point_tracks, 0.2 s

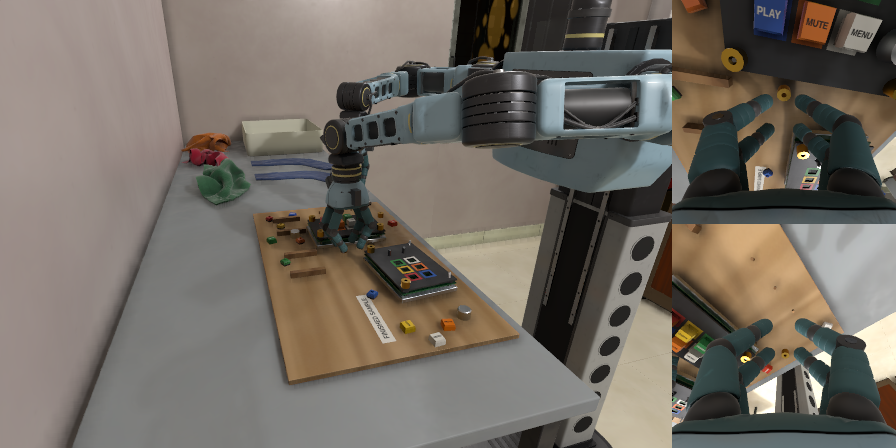R 45 -107 1038, 0 92 39, 39 -36 85, 22, tips 18 -19 131, 19 19 131, -19 19 131, -19 -19 131. L 25 37 831, 3 94 34, 91 -17 39, 22, tips 19 19 131, 19 -19 131, -19 -19 131, -19 19 131. Base. Camera 403, 0 -92 -39
0: (352.6, 137.1, 0.991)
1: (349.2, 184.9, 1.020)
2: (354.8, 180.6, 1.056)
3: (0.018, -0.019, 0.131)
4: (0.019, 0.019, 0.131)
5: (-0.019, 0.019, 0.131)
6: (-0.019, -0.019, 0.131)
10: (346.0, 185.5, 0.790)
11: (355.7, 238.7, 0.839)
12: (338.1, 242.3, 0.823)
13: (0.019, 0.019, 0.131)
14: (0.019, -0.019, 0.131)
15: (-0.019, -0.019, 0.131)
16: (-0.019, 0.019, 0.131)
base: (0.000, 0.000, 0.000)

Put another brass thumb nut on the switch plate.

0: (352.6, 137.1, 0.991)
1: (349.3, 184.9, 1.020)
2: (354.8, 180.6, 1.056)
3: (0.018, -0.020, 0.131)
10: (345.7, 189.8, 0.793)
11: (355.4, 242.6, 0.842)
12: (338.0, 246.3, 0.826)
16: (-0.019, 0.018, 0.131)
